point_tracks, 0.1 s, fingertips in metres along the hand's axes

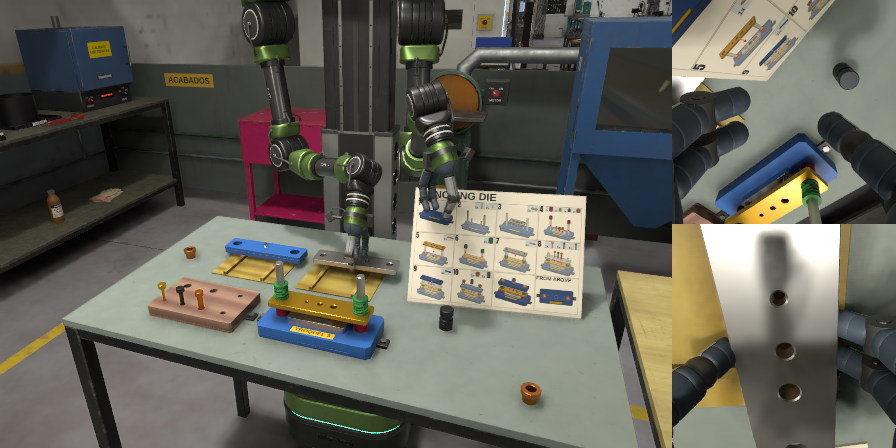R 53 94 1326, 2 91 40, 32 -39 86, 54, tips 0 -35 144, 12 36 146, -12 36 147. L 227 -34 1105, 2 91 40, 37 37 -85, 41, tips 0 29 145, 12 -28 146, -12 -29 147. Base. Camera 1540, -2 -92 -40
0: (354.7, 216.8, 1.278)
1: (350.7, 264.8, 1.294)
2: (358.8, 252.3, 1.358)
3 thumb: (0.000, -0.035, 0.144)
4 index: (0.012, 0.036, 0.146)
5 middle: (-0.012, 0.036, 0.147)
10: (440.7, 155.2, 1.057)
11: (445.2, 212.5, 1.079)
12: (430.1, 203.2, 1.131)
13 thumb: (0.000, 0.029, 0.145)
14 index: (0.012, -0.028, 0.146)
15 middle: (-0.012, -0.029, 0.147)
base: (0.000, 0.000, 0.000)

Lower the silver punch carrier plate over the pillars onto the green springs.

0: (352.1, 204.1, 1.236)
1: (349.0, 252.5, 1.259)
2: (355.7, 242.7, 1.310)
3 thumb: (0.000, -0.002, 0.133)
4 index: (0.012, 0.009, 0.139)
5 middle: (-0.012, 0.008, 0.139)
10: (440.7, 155.1, 1.057)
11: (445.1, 212.4, 1.080)
12: (430.0, 203.1, 1.131)
